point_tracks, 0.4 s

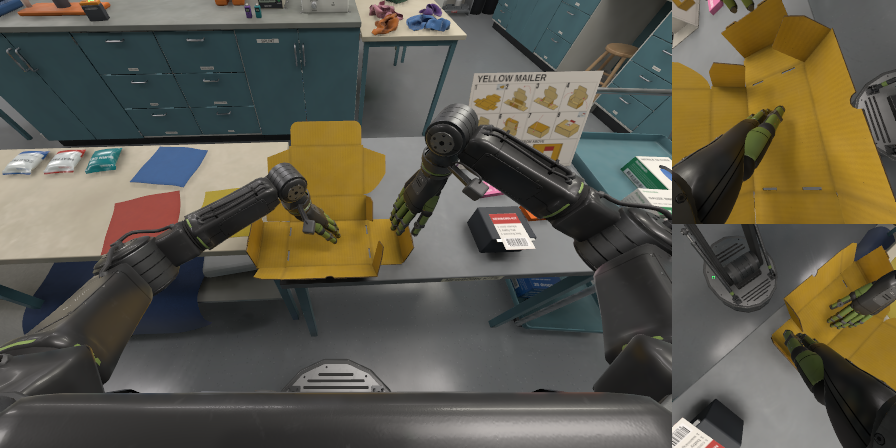R 236 -30 589, 63 29 72, -74 50 45, 30, tips 55 104 74, 26 144 96, 4 153 102, -18 145 97, -39 121 88. L -86 48 696, -39 66 64, -81 7 -58, 28, tips 56 -104 74, 27 -143 97, 4 -151 102, -18 -145 97, -40 -123 85. Base. Head 0 54. Camera 1429, 0 -59 -81
0: (415.3, 190.5, 0.502)
1: (445.9, 204.6, 0.578)
2: (426.4, 215.7, 0.600)
3: (0.055, 0.104, 0.074)
4: (0.026, 0.144, 0.096)
5: (0.004, 0.153, 0.102)
6: (-0.018, 0.145, 0.097)
7: (-0.039, 0.121, 0.088)
10: (319.4, 210.2, 0.619)
11: (296.1, 241.2, 0.682)
12: (311.6, 239.3, 0.710)
13: (0.056, -0.104, 0.074)
14: (0.027, -0.143, 0.097)
15: (0.004, -0.151, 0.102)
16: (-0.018, -0.145, 0.097)
17: (-0.040, -0.123, 0.085)
base: (0.000, 0.000, 0.000)
head: (-0.001, 0.944)

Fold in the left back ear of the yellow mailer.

0: (409.2, 188.9, 0.506)
1: (441.1, 205.7, 0.579)
2: (421.0, 215.9, 0.602)
5: (0.004, 0.154, 0.101)
7: (-0.039, 0.123, 0.085)
10: (324.0, 210.1, 0.619)
11: (297.6, 241.3, 0.675)
12: (312.7, 240.6, 0.704)
15: (0.014, -0.149, 0.104)
17: (-0.041, -0.123, 0.085)
base: (0.000, 0.000, -0.001)
